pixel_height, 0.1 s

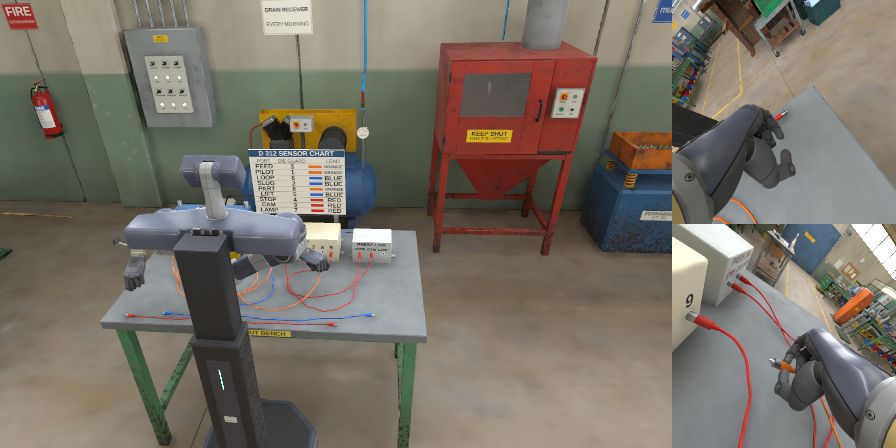R -99 1178 1588, 22 98 0, 94 -21 -26, 0, tips 17 37 105, 18 59 108, 7 45 63, -11 43 56, -22 42 51. L -877 1168 1497, -3 100 1, 8 0 100, 8, tips 17 -30 106, 18 -64 107, 6 -43 74, -10 -41 66, -21 -39 59. Base. Camera 1232, -2 51 86, 100 3 0

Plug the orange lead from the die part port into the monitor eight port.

R319269055499490499500t502517490i504482488m500500500r500500500l501500500 L135287064t500500500i500500500m500500500r500500499l500500500 B500500500
